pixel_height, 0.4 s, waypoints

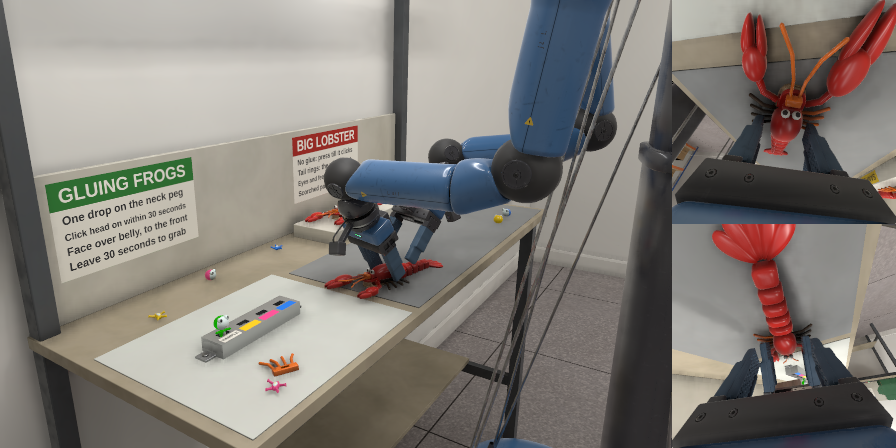R 119 374 1047, -48 79 -38, 62 0 -78, 72. L 95 402 1027, 37 88 29, -62 0 79, 55. Base. Camera 428, 0 29 96, 100 1 0

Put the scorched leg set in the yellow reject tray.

R397250055 L385267027500500500472 B500500500
